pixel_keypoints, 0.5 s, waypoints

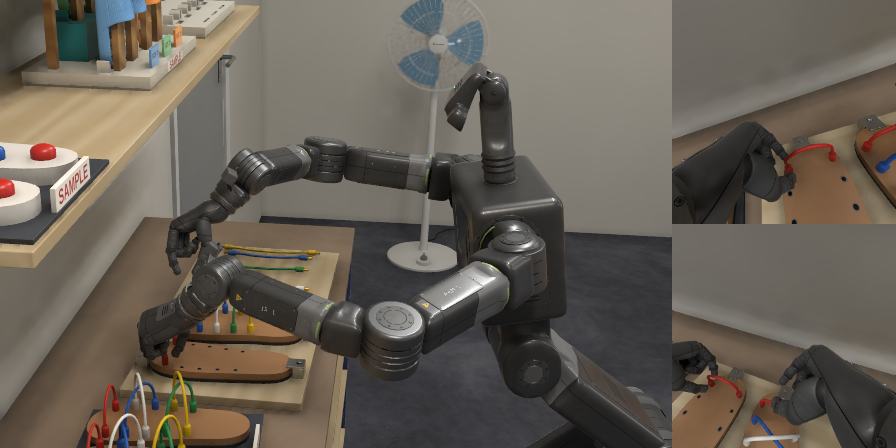R -285 85 1829, -7 99 -11, -99 -6 8, 10, tips 15 29 124, 15 64 125, 7 43 75, -10 41 66, -22 39 59. L -303 225 1706, -4 74 67, 100 1 5, 9, tips 15 -29 124, 15 -64 125, 6 -43 74, -10 -40 66, -22 -39 59. Base. Camera 911, 3 -93 -37

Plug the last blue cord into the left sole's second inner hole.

R364457518364548529352547526t500500500i500500500m500500499r500500500l500500500 L341591467355661471341661472t500500500i500500500m500500499r500500500l500500500 B500500500
